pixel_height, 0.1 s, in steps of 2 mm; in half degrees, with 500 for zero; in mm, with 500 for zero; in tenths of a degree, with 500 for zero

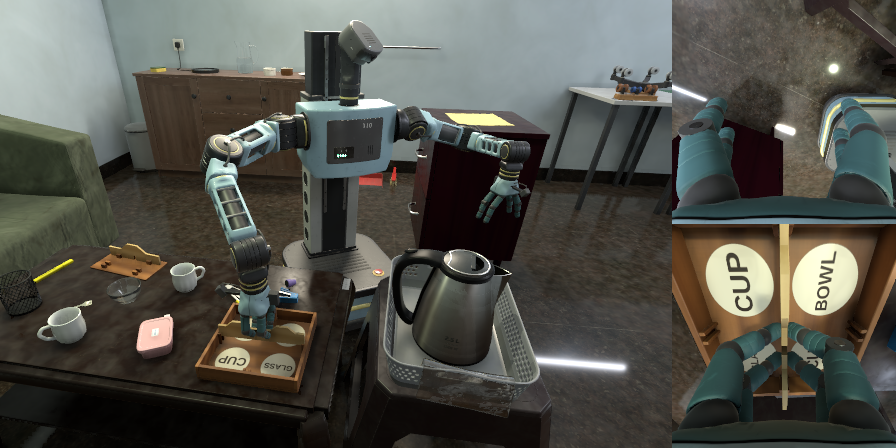R -165 637 641, 2 100 2, 15 -2 99, 0, tips 19 -7 130, 19 8 130, -19 8 131, -19 -7 130. L 570 552 1117, 0 100 0, -94 0 -35, 112, tips 19 66 131, 19 -66 131, -19 -66 131, -19 66 131. Base. Camera 1117, 1 47 88, 100 -2 0

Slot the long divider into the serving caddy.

R260333235500500500500t500525484i500460465m500460464r500539467 L497213283 B500500500
